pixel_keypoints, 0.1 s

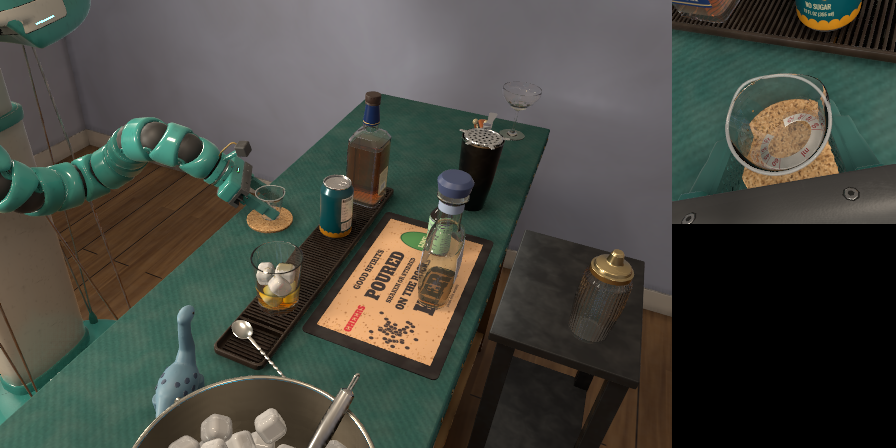R -135 -41 1235, 76 50 41, 5 58 -81, 56. Camera 722, 4 -82 -58

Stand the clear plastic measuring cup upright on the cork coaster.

R390427503437459500436486505
